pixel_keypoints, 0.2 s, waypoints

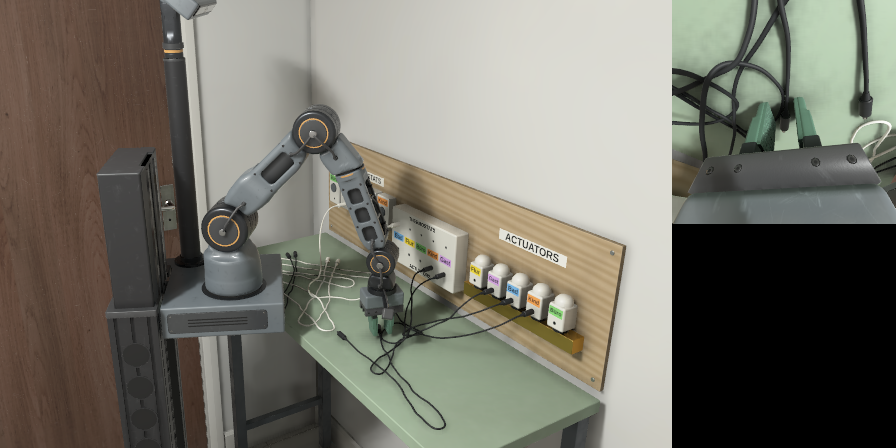R 110 253 1647, 0 92 38, -97 10 -24, 27. Base. Camera 837, 0 -94 -35

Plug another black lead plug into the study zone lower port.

R546587500553650501535655499 B500500500
